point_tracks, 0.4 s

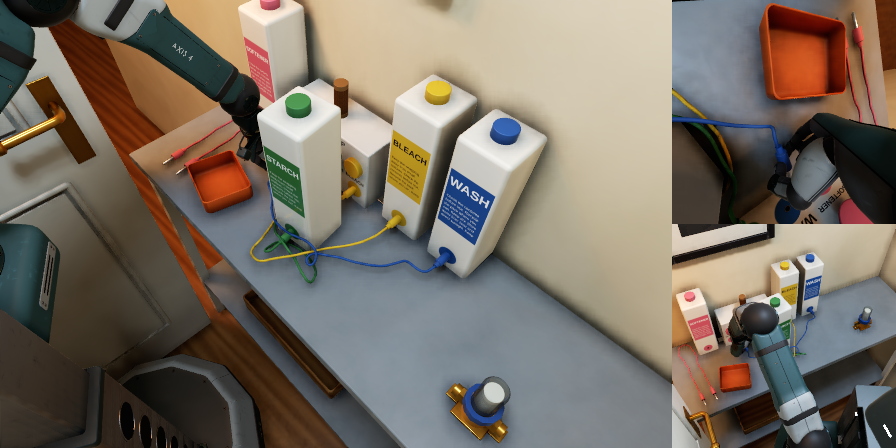R -102 -113 995, 71 50 50, -59 3 81, 4, tips 19 33 106, 18 58 108, 7 46 62. Base. Camera 760, -1 -60 -80
0: (245.7, 140.4, 0.934)
1: (291.9, 171.6, 0.985)
2: (286.5, 172.9, 1.004)
3: (0.019, 0.033, 0.106)
4: (0.018, 0.058, 0.108)
5: (0.007, 0.046, 0.062)
base: (0.000, 0.000, 0.000)

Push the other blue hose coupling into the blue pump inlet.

0: (255.3, 141.8, 0.931)
1: (300.6, 173.7, 0.982)
2: (295.9, 174.7, 0.999)
3: (0.019, 0.041, 0.102)
4: (0.020, 0.047, 0.102)
5: (0.007, 0.046, 0.063)
